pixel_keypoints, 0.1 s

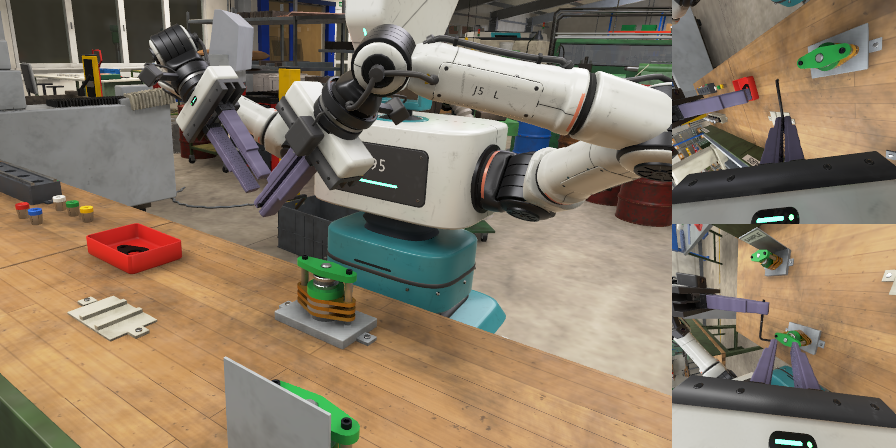R -124 -71 806, 54 82 -18, -58 51 64, 26. L -92 -28 714, -56 56 61, 52 81 -27, 4. Base. Camera 418, 2 -95 -32

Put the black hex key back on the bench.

R384328457432410454417437455 L476390489429481490422463486
